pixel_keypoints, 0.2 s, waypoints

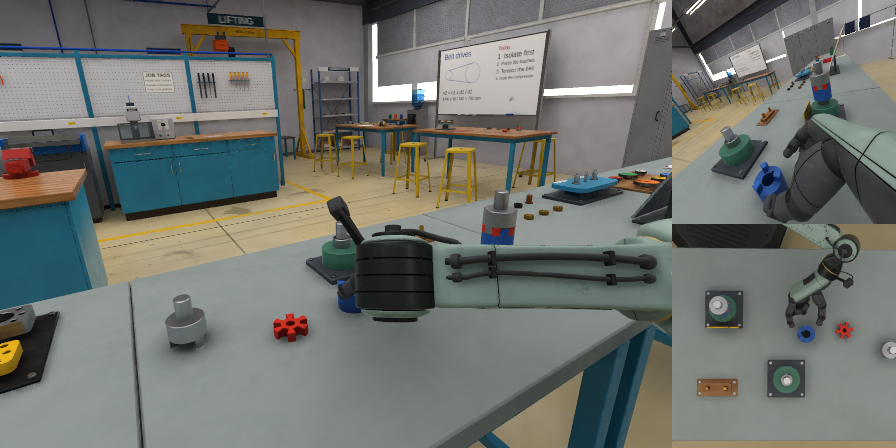R 51 96 595, -42 39 82, 83 -21 53, 43, tips 19 14 149, 19 99 150, 8 53 89, -14 48 80. Camera 336, -4 -95 -31

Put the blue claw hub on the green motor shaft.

R565562536510603533537587527t500504500i500496500m500500499r500500499
